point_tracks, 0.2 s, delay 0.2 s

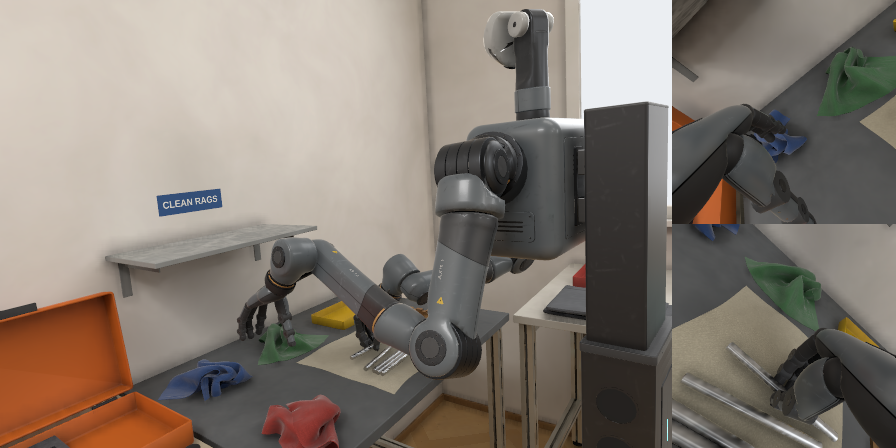R 95 317 1200, 14 99 9, -79 5 62, 5, tips 17 35 123, 24 57 125, 6 56 124, -13 55 121. L -143 250 1022, 8 99 14, 78 3 -63, 96, tips 17 13 122, 29 -106 123, 6 -107 125, -18 -107 121. Base. Camera 502, -8 -99 -13
0: (365.1, 299.4, 1.189)
1: (375.1, 344.3, 1.192)
2: (367.0, 343.2, 1.208)
3: (0.017, 0.035, 0.123)
4: (0.024, 0.057, 0.125)
5: (0.006, 0.056, 0.124)
6: (-0.013, 0.055, 0.121)
10: (265.9, 282.6, 1.005)
11: (289.7, 339.4, 0.985)
12: (253.9, 330.1, 1.058)
13: (0.017, 0.013, 0.122)
14: (0.029, -0.106, 0.123)
15: (0.006, -0.107, 0.125)
16: (-0.018, -0.107, 0.121)
base: (0.000, 0.000, 0.000)

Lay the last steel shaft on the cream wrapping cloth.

0: (369.5, 301.2, 1.180)
1: (378.6, 346.3, 1.185)
2: (372.2, 345.4, 1.197)
3: (0.020, 0.062, 0.112)
4: (0.023, 0.042, 0.118)
5: (0.006, 0.050, 0.121)
6: (-0.013, 0.050, 0.119)
10: (266.0, 282.5, 1.005)
11: (289.9, 339.3, 0.985)
12: (254.1, 330.0, 1.058)
